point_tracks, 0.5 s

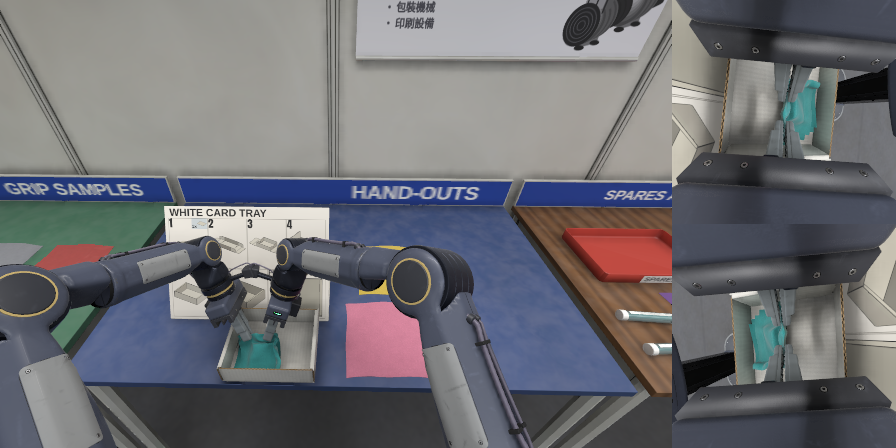R -158 258 738, -34 87 35, 0 -37 93, 3. L -211 259 739, 35 87 34, 0 36 -93, 3. Base. Camera 1512, 0 -80 -61
0: (282.5, 292.0, 0.697)
1: (267.1, 336.0, 0.727)
2: (268.9, 329.3, 0.749)
10: (221.6, 292.0, 0.698)
11: (244.2, 336.1, 0.728)
12: (246.8, 329.4, 0.749)
base: (0.000, 0.000, 0.000)

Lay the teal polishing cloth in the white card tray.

0: (283.8, 292.1, 0.715)
1: (269.4, 333.1, 0.752)
2: (270.9, 327.0, 0.771)
10: (224.5, 292.3, 0.715)
11: (247.1, 333.3, 0.752)
12: (249.2, 327.2, 0.771)
